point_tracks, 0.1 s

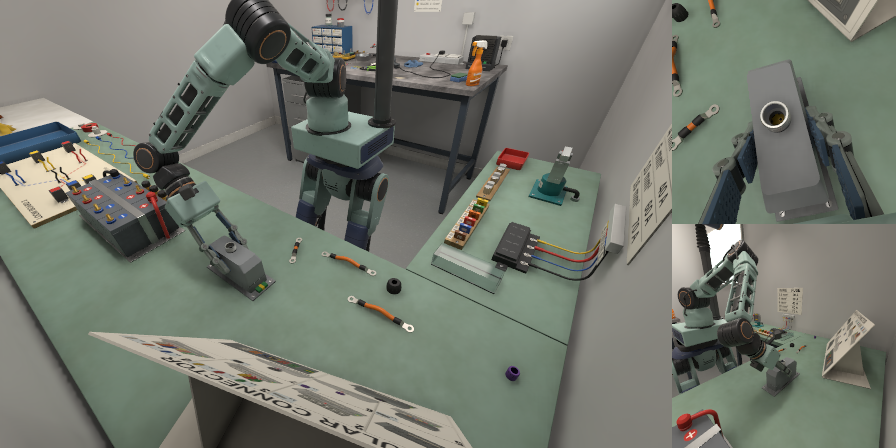R -242 79 715, 56 82 14, -61 52 -60, 51. Base. Camera 1406, -4 -78 -62
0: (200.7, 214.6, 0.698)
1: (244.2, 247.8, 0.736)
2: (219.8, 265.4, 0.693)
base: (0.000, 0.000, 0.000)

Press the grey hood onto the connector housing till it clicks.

0: (202.0, 217.6, 0.704)
1: (243.3, 251.7, 0.739)
2: (222.8, 266.6, 0.702)
